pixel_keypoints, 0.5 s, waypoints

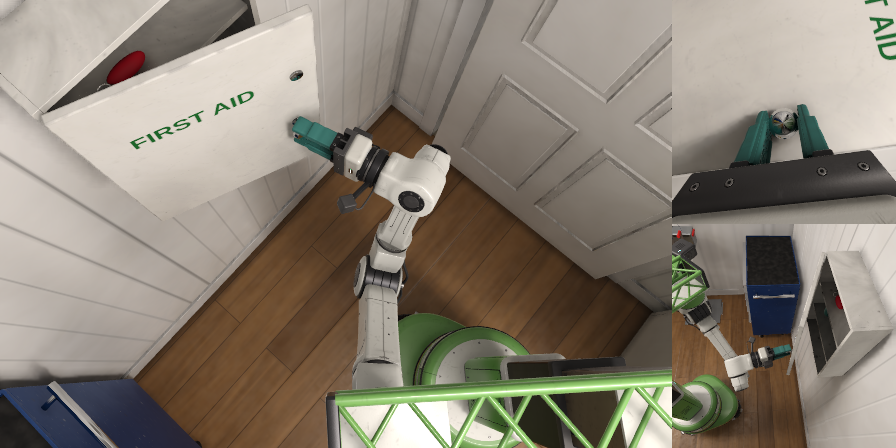R -58 -161 944, -88 -45 12, 0 -25 -97, 33. Camera 2309, 0 -25 -97

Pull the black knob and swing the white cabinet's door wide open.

R543496471478460461477450475
